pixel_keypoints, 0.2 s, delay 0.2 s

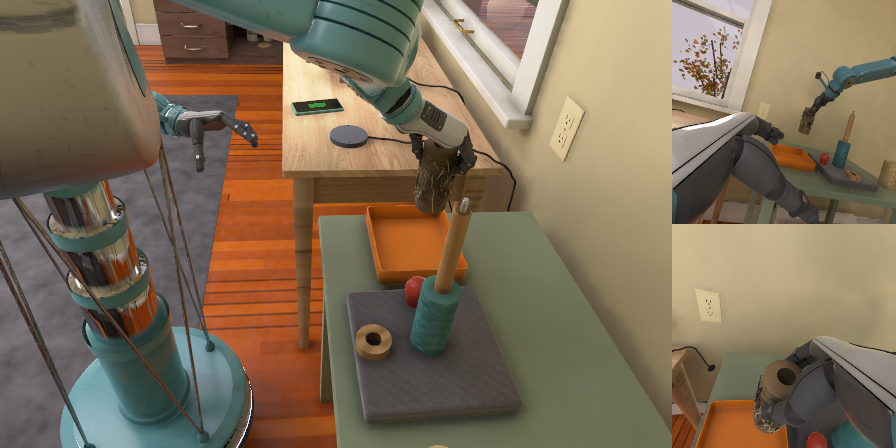R 176 -112 806, 14 43 89, 92 28 -28, 48, tips 15 15 124, 21 77 125, 3 78 125. L -223 -144 961, 47 81 -36, -87 48 -7, 96, tips 15 12 123, 21 -106 124, 4 -106 125. Base. Camera 674, 4 -76 -64

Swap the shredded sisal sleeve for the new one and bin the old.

R601377601579428583608436596t504539488i499475494m501485496 L368329500364413500415373500
